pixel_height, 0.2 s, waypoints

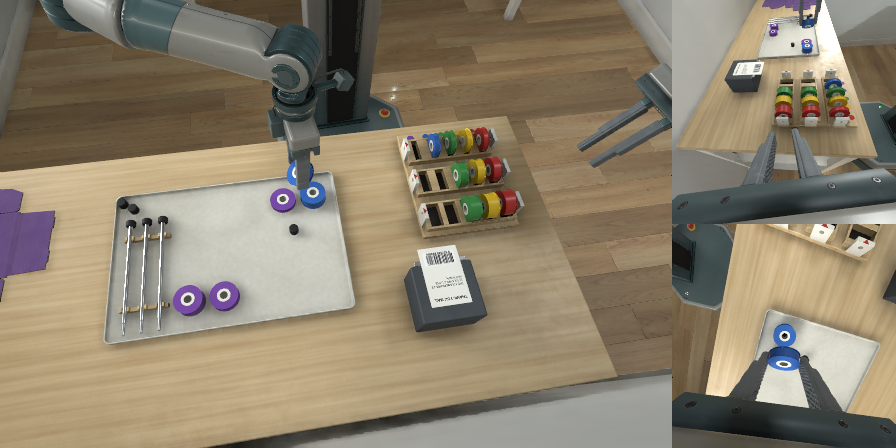R -62 661 432, -4 100 -6, 30 -5 -95, 54. L 498 619 450, -63 74 -22, -32 0 95, 28. Base. Camera 786, 2 90 43, 100 -2 0

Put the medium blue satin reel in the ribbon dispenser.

R344165123509504469490 L590152166 B500500500
